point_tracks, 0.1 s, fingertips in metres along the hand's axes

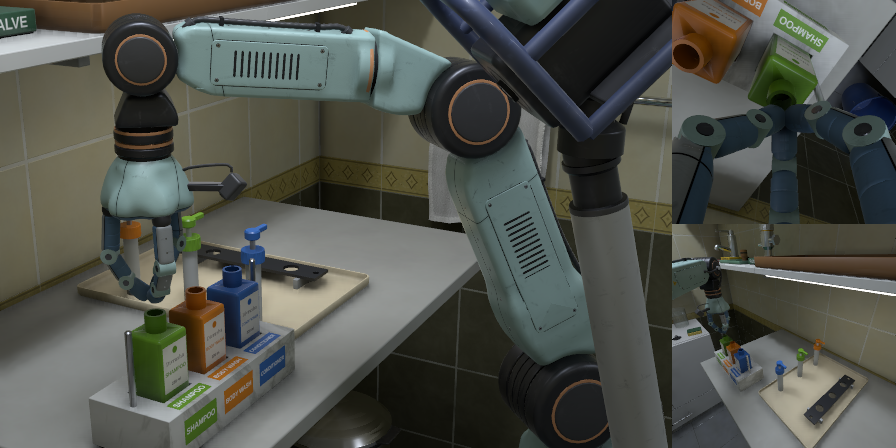R -197 69 1026, -1 94 33, -48 28 -83, 0, tips 0 -7 145, 7 4 145, -7 4 145. Base. Camera 1428, 0 -95 -32
0: (145.3, 180.2, 0.987)
1: (157.1, 284.2, 1.035)
2: (145.1, 290.5, 1.018)
3 thumb: (0.000, -0.007, 0.145)
4 index: (0.007, 0.004, 0.145)
5 middle: (-0.007, 0.004, 0.145)
base: (0.000, 0.000, 0.000)

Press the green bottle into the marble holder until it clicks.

0: (145.0, 180.2, 0.988)
1: (157.6, 283.7, 1.037)
2: (143.6, 291.1, 1.017)
3 thumb: (0.000, -0.010, 0.146)
4 index: (0.009, 0.005, 0.146)
5 middle: (-0.008, 0.005, 0.146)
